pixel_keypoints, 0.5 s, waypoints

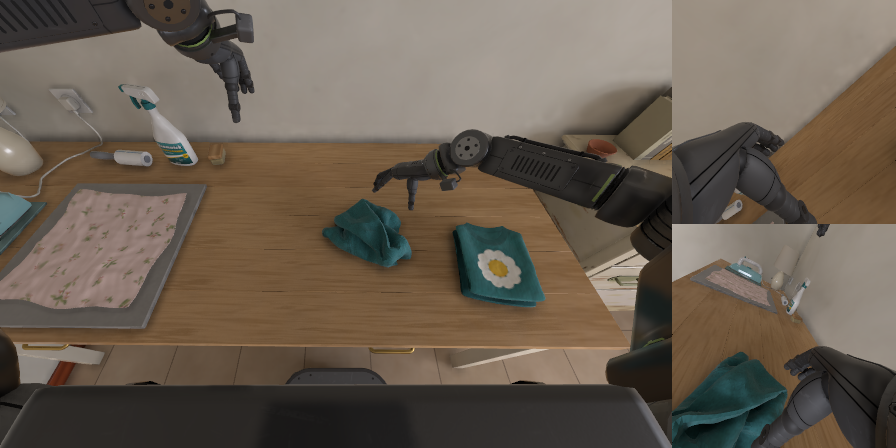R 144 -67 607, -18 66 73, -84 -49 24, 81, tips 13 -10 103, 18 89 104, 3 90 105, -11 90 102, -24 88 86. L -167 -220 433, 0 58 81, 0 81 -58, 81, tips 13 10 103, 18 -89 104, 3 -90 105, -11 -90 102, -24 -88 86. Base. Head 0 54. Camera 1403, 0 -58 -82

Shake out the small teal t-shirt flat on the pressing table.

R554403523564466539526450533 L379188499400339499412295500 B500500500
